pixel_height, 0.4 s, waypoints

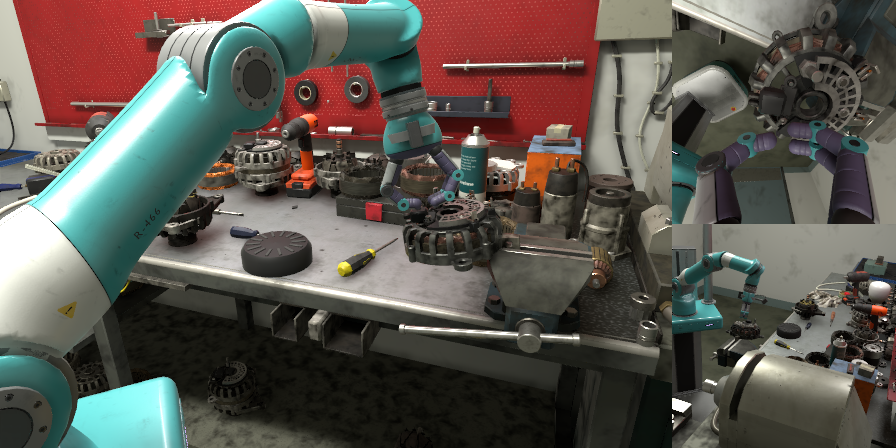R 112 221 590, 21 96 -19, 98 -21 2, 10, tips 0 -14 107, 10 10 109, -10 11 109. Camera 409, -2 37 93, 100 5 0

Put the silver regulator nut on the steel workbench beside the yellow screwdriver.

R427211184500500500499t500502501i500501500m500501500
